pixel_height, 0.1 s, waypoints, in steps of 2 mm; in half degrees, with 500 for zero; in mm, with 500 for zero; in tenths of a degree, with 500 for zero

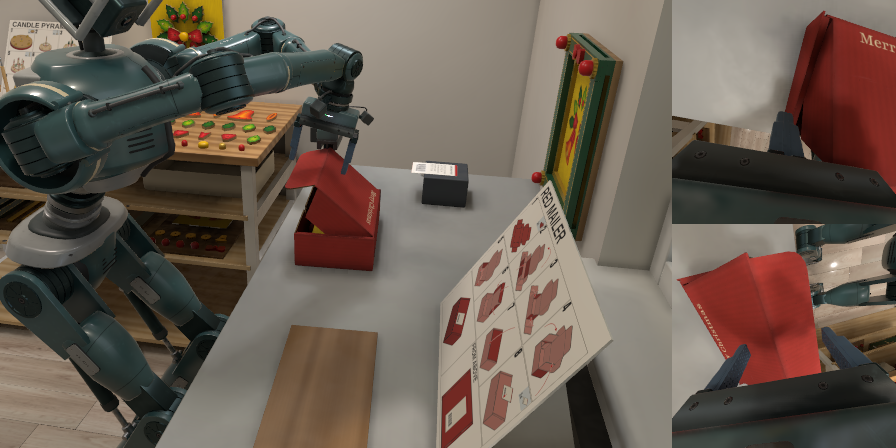R -28 440 1160, -22 98 3, -97 -22 13, 100. L -6 527 1307, 0 100 -8, -13 -7 -99, 0. Base. Camera 1408, 1 45 89, 100 -2 0

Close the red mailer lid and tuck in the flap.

R321169474500500500500 L329173440499499501500 B500500500
